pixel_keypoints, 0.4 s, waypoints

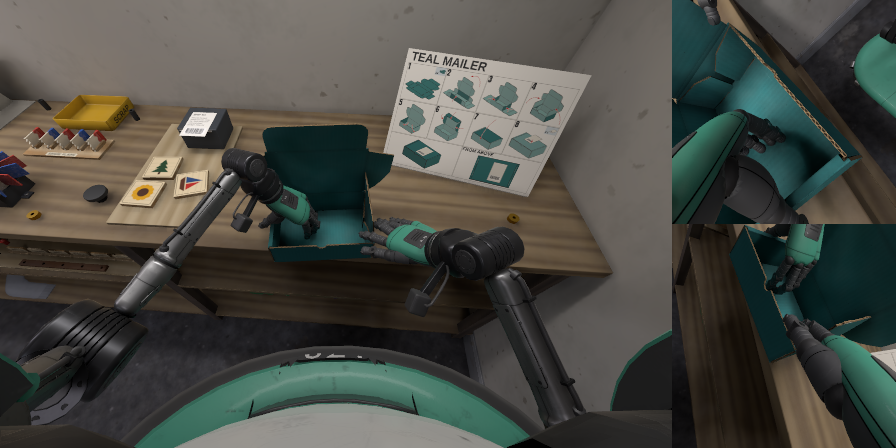R 128 85 538, 11 53 84, -65 -60 46, 25, tips 55 104 74, 27 143 97, -16 145 107, -25 142 100, -39 120 88. L -116 15 651, -28 44 85, -96 -20 -21, 96, tips 15 15 122, 19 -96 127, 4 -100 125, -12 -96 122, -28 -97 106. Base. Head -1 55. Camera 1437, 0 -57 -82

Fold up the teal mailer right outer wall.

R551528529561590502543563517t500500500i500500500m534515484r507503497l499502497 L463476512434505510473518507t500472506i502505501m500504500r500500500l500499499 B500500500
